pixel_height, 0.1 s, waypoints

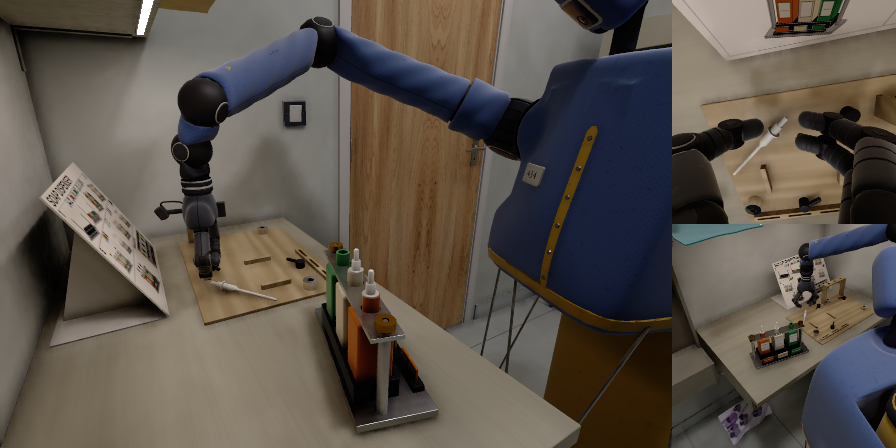R -282 346 723, 0 100 1, -27 -1 96, 39, tips 0 -36 161, 15 26 160, -15 25 160. Base. Camera 401, 0 31 95, 100 0 0

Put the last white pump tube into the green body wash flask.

R208273045500499501488t500509497i500497500m500499500 B500500500
